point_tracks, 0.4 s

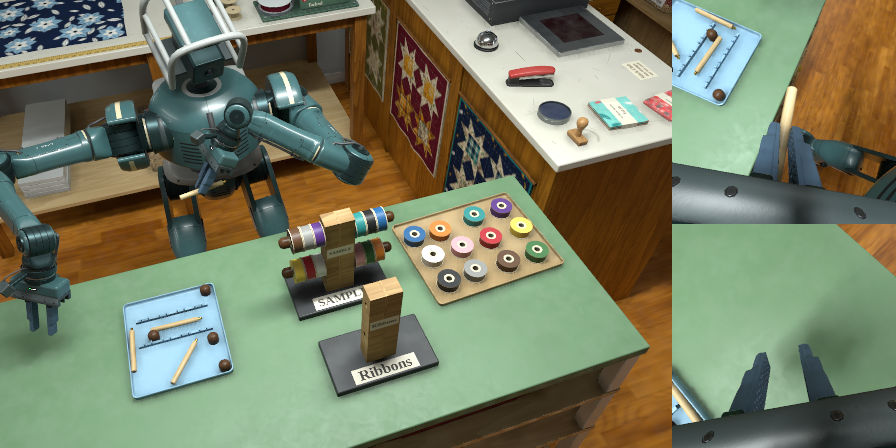R -641 225 1343, -12 92 38, -97 -18 14, 32. L -325 -91 1488, -48 79 38, -50 -60 62, 11. Base. Camera 1219, -1 -69 -73
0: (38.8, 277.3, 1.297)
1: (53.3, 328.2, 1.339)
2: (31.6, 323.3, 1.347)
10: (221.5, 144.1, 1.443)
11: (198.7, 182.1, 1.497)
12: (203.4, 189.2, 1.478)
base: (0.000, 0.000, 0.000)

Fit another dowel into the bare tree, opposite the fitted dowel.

0: (38.8, 277.3, 1.297)
1: (53.3, 328.2, 1.339)
2: (31.6, 323.2, 1.346)
10: (221.5, 144.1, 1.443)
11: (199.4, 183.2, 1.494)
12: (202.5, 188.0, 1.481)
base: (0.002, 0.024, 0.029)
